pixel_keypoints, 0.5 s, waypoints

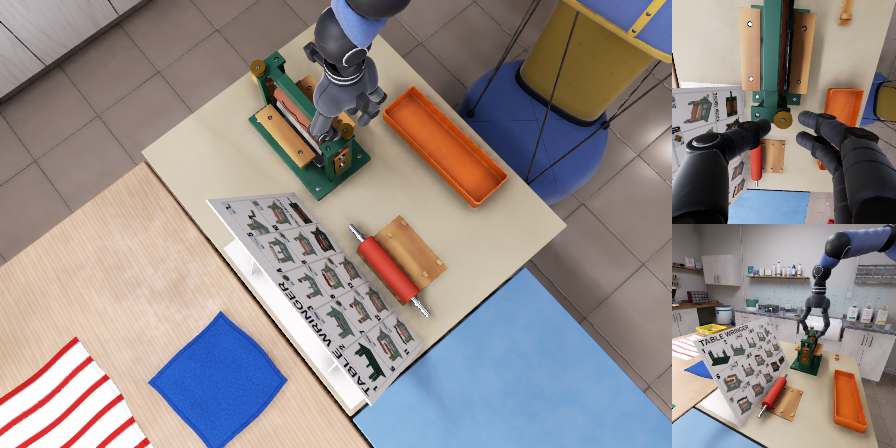R 18 -181 953, 3 25 97, 77 -63 14, 34, tips 0 -29 176, 15 28 178, -15 28 178. Base. Camera 1107, -3 -25 -97

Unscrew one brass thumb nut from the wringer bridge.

R508306520t500499501i500500500m500500500 B500500500
